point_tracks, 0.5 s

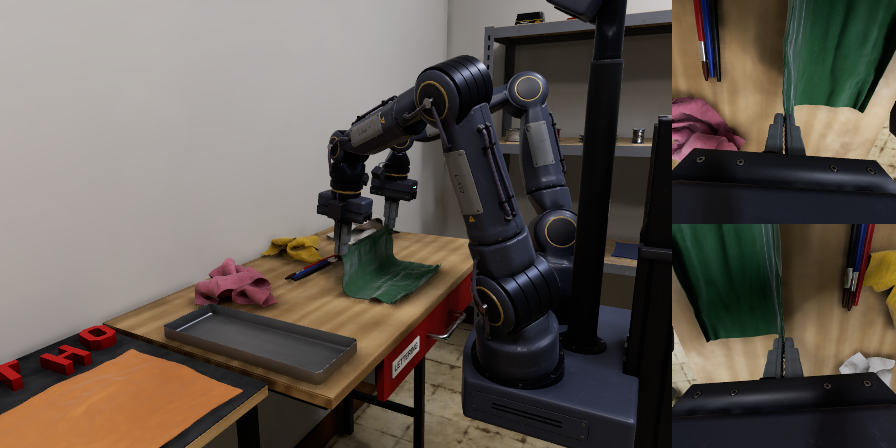R 140 -2 1302, -7 95 29, -86 -21 47, 2. L 11 54 1092, -8 95 29, 85 22 -47, 2. Base. Camera 1219, -3 -97 -24
0: (393.7, 177.2, 1.267)
1: (392.5, 223.3, 1.297)
2: (384.9, 221.5, 1.307)
10: (344.7, 194.6, 1.057)
11: (344.6, 249.0, 1.087)
12: (335.8, 246.6, 1.098)
base: (0.000, 0.000, 0.000)

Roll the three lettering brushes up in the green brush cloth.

0: (373.4, 194.6, 1.308)
1: (375.2, 239.1, 1.334)
2: (367.5, 237.6, 1.346)
10: (321.8, 214.6, 1.098)
11: (324.9, 267.0, 1.124)
12: (316.3, 265.0, 1.135)
